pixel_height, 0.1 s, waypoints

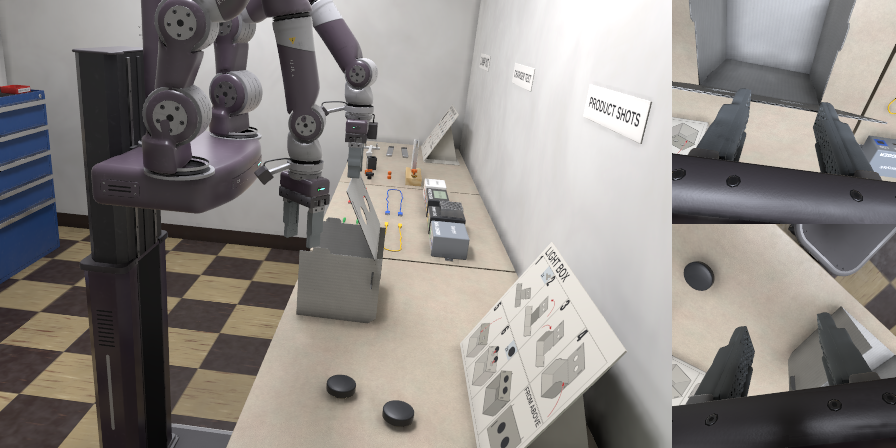R -41 393 1044, 0 100 1, -68 -1 73, 58. L 67 320 1320, 1 100 0, 12 0 99, 58. Base. Camera 651, 2 33 94, 100 -7 0

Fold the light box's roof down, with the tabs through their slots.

R302235258 L340177307500500500500 B500500500
